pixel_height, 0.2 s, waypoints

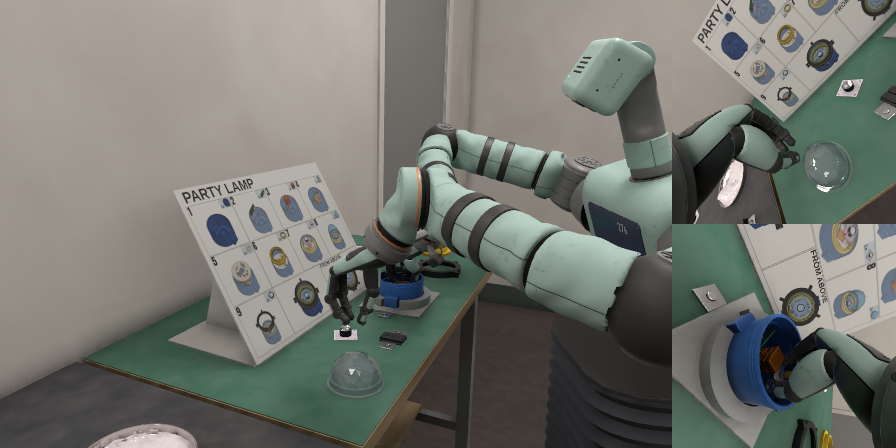R 136 371 1024, 18 93 33, -89 1 45, 11, tips 13 23 104, 13 54 105, 5 38 53. L 24 296 688, 0 100 -1, 89 0 -46, 7, tips 12 -29 104, 18 -49 105, 4 -49 106. Camera 401, 0 23 97, 100 1 0

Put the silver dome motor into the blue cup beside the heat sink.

R403283030500500500501t500499500i500502500m500500500 L354314105500500500499t500500500i500500500m500500500
